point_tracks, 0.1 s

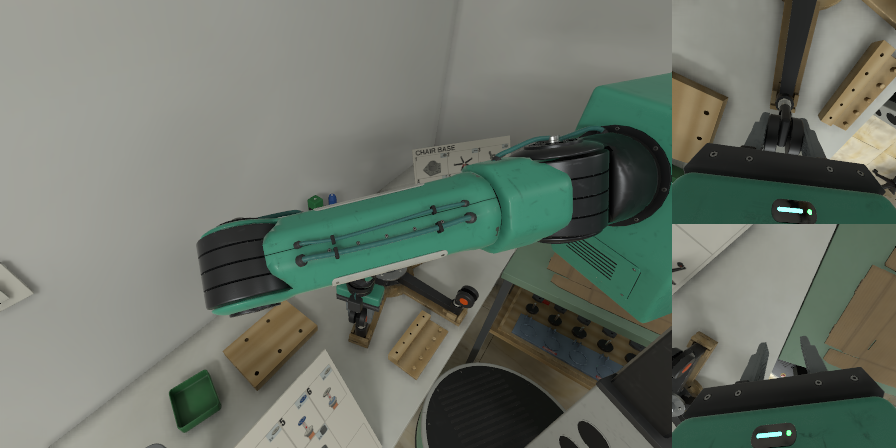R 631 -46 1058, 6 76 65, 98 7 -17, 47. L 65 243 834, 5 76 65, 92 22 -33, 42. Base. Camera 852, -5 -76 -65
0: (533.3, 179.5, 0.980)
1: (510.1, 209.0, 1.063)
2: (531.5, 210.2, 1.052)
10: (359.2, 285.6, 0.756)
11: (370.4, 317.6, 0.824)
12: (348.5, 310.3, 0.844)
base: (0.000, 0.000, 0.000)

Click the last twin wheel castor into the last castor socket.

10: (358.8, 286.8, 0.756)
11: (368.3, 318.2, 0.824)
12: (349.8, 312.0, 0.842)
